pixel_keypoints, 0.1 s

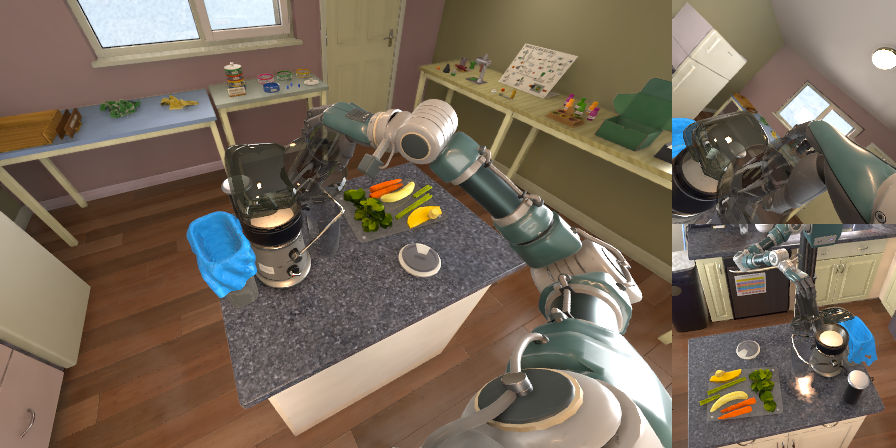R -26 -154 555, -41 25 88, -67 -74 -10, 79, tips 14 -1 125, 22 92 126, 4 95 125, -13 91 122, -28 88 110. Base. Head -28 45. Camera 724, 0 -71 -71

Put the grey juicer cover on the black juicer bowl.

R486311502482395497451353503t501547495i499471498m500482498r501492500l500501499 B500500500
